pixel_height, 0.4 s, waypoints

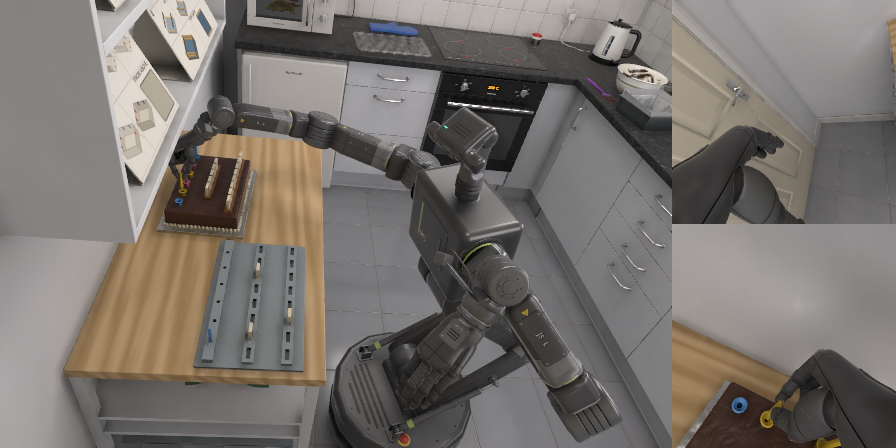R -347 858 1177, -3 97 -24, -100 -3 0, 0, tips 15 37 124, 17 55 125, 7 45 63, -10 42 56, -22 41 51. L 253 741 492, 0 100 1, 75 0 66, 96, tips 15 12 123, 21 -106 124, 4 -106 125, -13 -107 122, -28 -104 102. Base. Camera 999, 8 64 76, 99 -12 0

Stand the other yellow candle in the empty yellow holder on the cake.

R180177127500500499500t501511497i501489496m500500500r500500500l501499501 L424373258 B500500500
